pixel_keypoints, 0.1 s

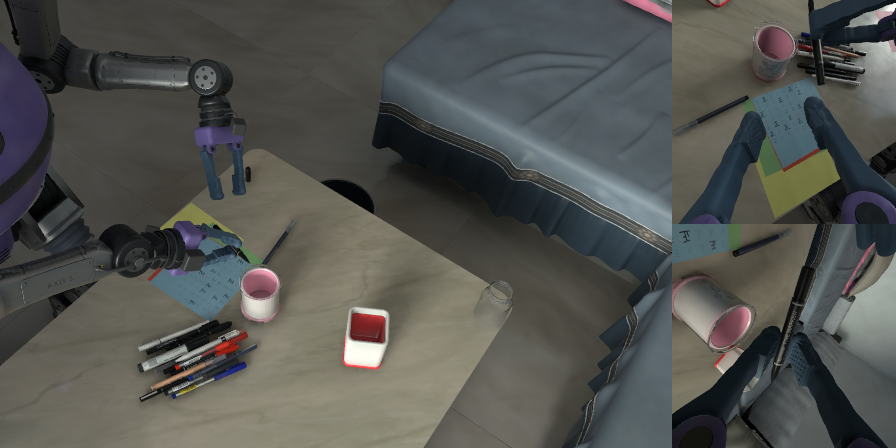R -191 41 1246, 68 -1 73, 41 -83 -38, 9. L -207 -66 1316, 12 98 14, -64 19 -75, 39. Camera 1194, 8 -61 -79

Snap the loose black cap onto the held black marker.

R341546494397550489400535493 L379345522382441527404431526
